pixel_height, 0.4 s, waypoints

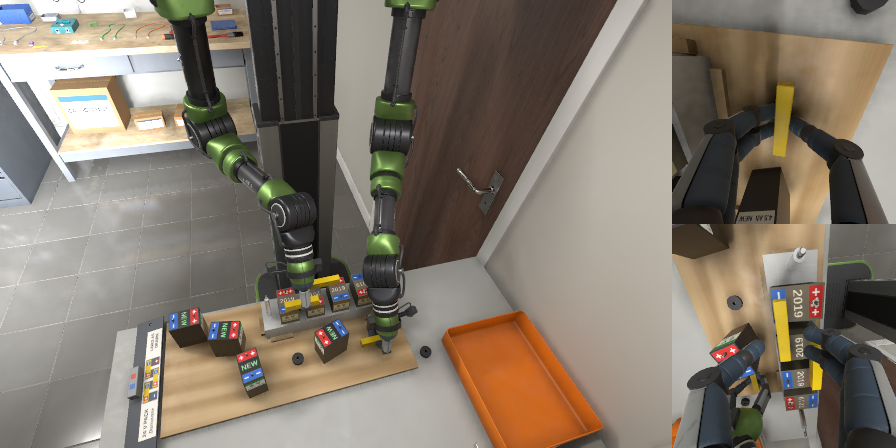R -51 734 448, -1 100 5, -27 -5 96, 42, tips 0 -30 146, 12 29 147, -12 29 147. L 148 870 402, -1 100 5, 26 5 -96, 9, tips 0 12 143, 12 -14 146, -12 -14 146. Base. Camera 901, 3 73 68, 100 -4 0

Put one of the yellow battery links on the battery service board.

R301295162500500500492t500505500i500495500m500495500 L377338031500500500491t500482490i500517492m500518492 B500500500
